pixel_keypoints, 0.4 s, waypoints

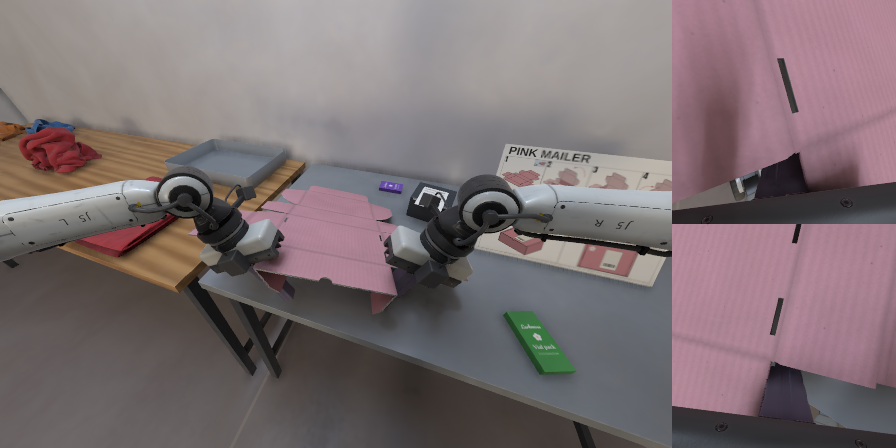R 90 149 447, -40 68 61, 91 36 20, 0. L -100 140 457, 41 71 57, 91 -28 -31, 0. Base. Head 0 40. Camera 1237, 0 -77 -64

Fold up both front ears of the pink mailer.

R587548467549604479558607476 L409534473446593487436595484 B500500500
